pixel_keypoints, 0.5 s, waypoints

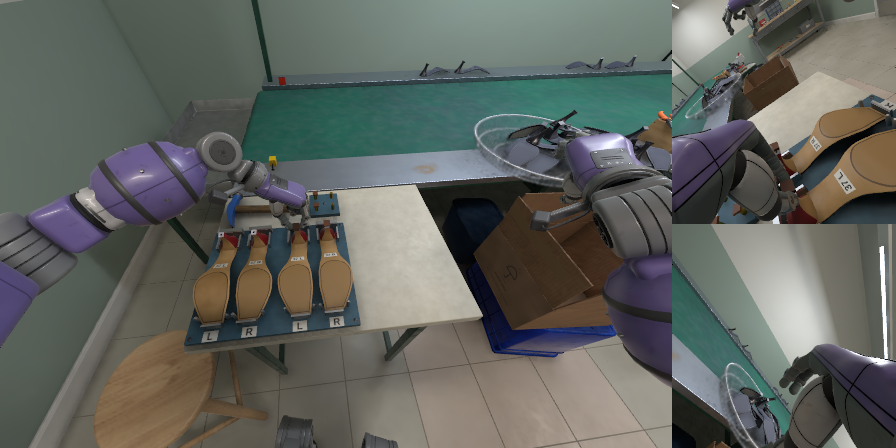R 421 -88 409, 52 10 85, 7 -99 7, 68, tips 15 5 124, 23 88 125, 6 88 125, -10 41 66. L -99 1 545, 4 66 75, -99 11 -4, 4, tips 15 -34 124, 15 -61 126, 7 -44 69, -10 -41 61. Base. Head 10 50. Camera 510, 0 -64 -77

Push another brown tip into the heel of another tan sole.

R758389499729464497728390501t500500500i501501500m500500500r500500500 L449442504453501502465500503t500503500i499497500m500500500r500500500 B500500500 E500500
